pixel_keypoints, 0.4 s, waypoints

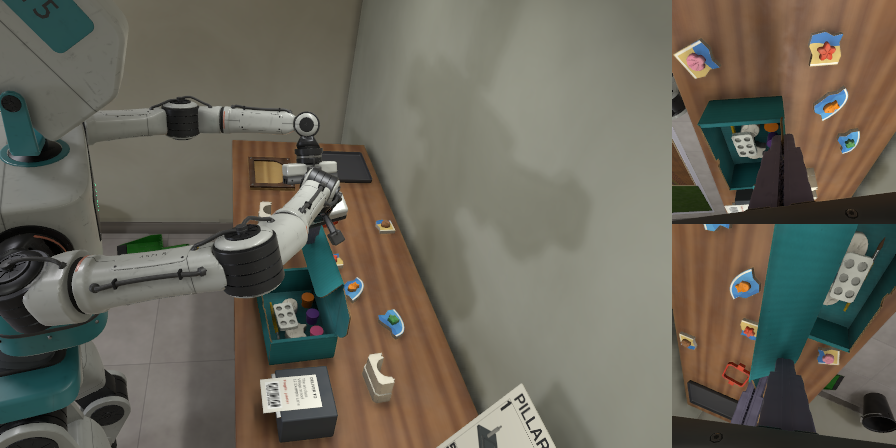R -62 31 1206, -12 38 91, -94 26 -24, 0. L -57 12 1308, 5 98 17, 93 -11 35, 2. Base. Camera 955, 13 -80 -59

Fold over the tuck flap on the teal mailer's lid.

R479495509478524507470527507 L474434501483503503471505500 B500500500
